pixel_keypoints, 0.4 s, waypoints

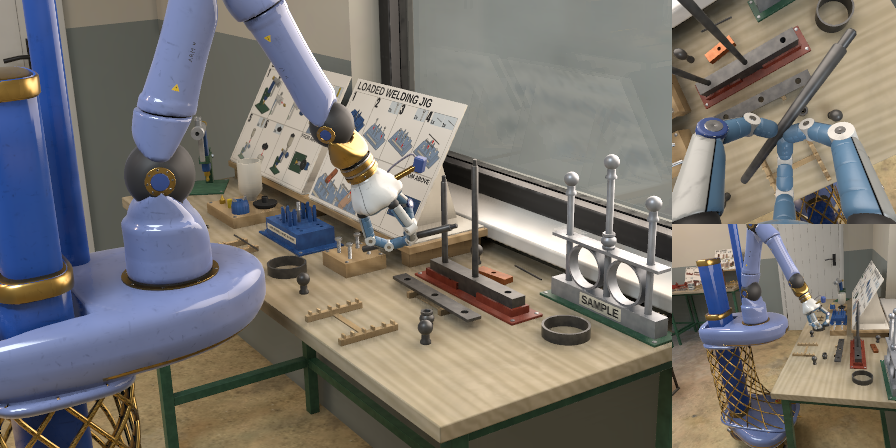R 124 33 1704, 52 78 36, -39 59 -71, 5, tips 0 -16 132, 4 5 132, -7 5 131. Base. Camera 710, -5 -95 -31

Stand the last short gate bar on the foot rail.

R563441500615491499616501500t500513491i486489485m514490487
